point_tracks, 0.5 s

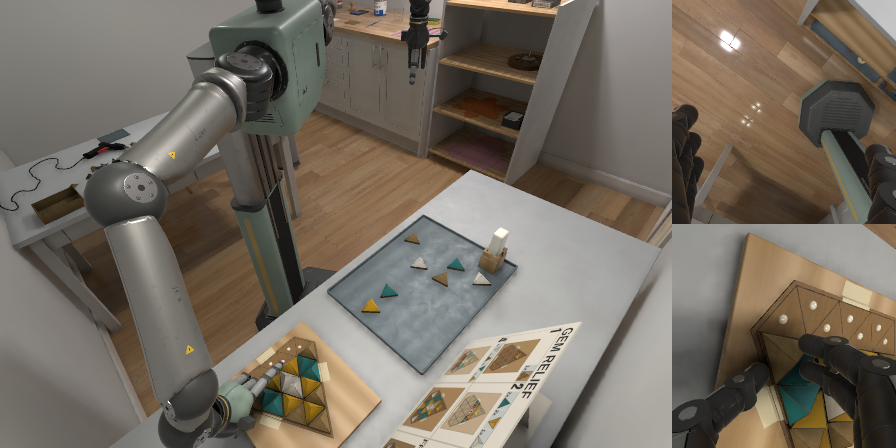R -176 379 734, 21 35 91, 37 -89 26, 23, tips 0 -21 145, 23 20 147, 0 20 147, -23 89 139. L 279 -541 1232, 7 73 68, -26 67 -70, 126, tips 0 76 145, 23 -74 147, 0 -74 147, -23 -74 147. Base. Camera 1653, -7 -73 -68
0: (223.4, 410.3, 0.624)
1: (247.3, 413.0, 0.728)
2: (256.2, 392.0, 0.739)
3: (0.000, -0.021, 0.145)
4: (0.023, 0.020, 0.147)
5: (0.000, 0.020, 0.147)
6: (-0.023, 0.089, 0.139)
10: (416.7, 33.4, 1.150)
11: (411.4, 78.5, 1.181)
12: (415.7, 63.5, 1.283)
13: (0.000, 0.076, 0.145)
14: (0.023, -0.074, 0.147)
15: (0.000, -0.074, 0.147)
16: (-0.023, -0.074, 0.147)
base: (0.000, 0.000, 0.000)

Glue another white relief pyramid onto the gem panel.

0: (220.2, 404.7, 0.609)
1: (244.9, 408.8, 0.712)
2: (254.5, 386.3, 0.724)
3: (0.000, -0.022, 0.145)
4: (0.023, 0.021, 0.147)
5: (0.000, 0.021, 0.146)
6: (-0.023, 0.102, 0.129)
10: (416.6, 33.3, 1.151)
11: (411.3, 78.4, 1.181)
12: (415.7, 63.5, 1.283)
